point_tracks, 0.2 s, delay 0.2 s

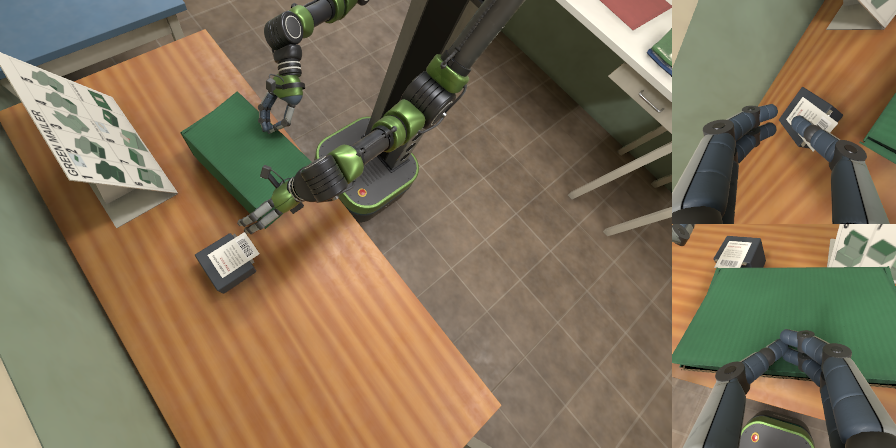R -185 -268 870, -50 75 43, -80 -59 10, 0, tips 0 -4 145, 12 5 146, -12 4 146. L -207 -5 745, -83 51 23, 0 -40 91, 15, tips 0 17 146, 12 -16 147, -12 -15 147. Base. Camera 934, 12 -32 -94
0: (287.1, 85.7, 0.818)
1: (271.3, 128.4, 0.869)
2: (265.7, 124.3, 0.871)
3: (0.000, -0.004, 0.145)
4: (0.012, 0.005, 0.146)
5: (-0.012, 0.004, 0.146)
10: (287.7, 194.1, 0.718)
11: (249.7, 218.2, 0.761)
12: (245.8, 224.1, 0.729)
13: (0.000, 0.017, 0.146)
14: (0.012, -0.016, 0.147)
15: (-0.012, -0.015, 0.147)
base: (0.000, 0.000, 0.000)

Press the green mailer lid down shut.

0: (287.9, 88.6, 0.829)
1: (272.3, 130.6, 0.880)
2: (266.7, 126.6, 0.882)
3: (0.000, -0.003, 0.145)
4: (0.012, 0.003, 0.146)
5: (-0.012, 0.003, 0.146)
10: (300.6, 204.8, 0.720)
11: (260.5, 224.1, 0.767)
12: (253.7, 226.6, 0.730)
13: (0.000, 0.018, 0.146)
14: (0.012, -0.018, 0.147)
15: (-0.012, -0.017, 0.147)
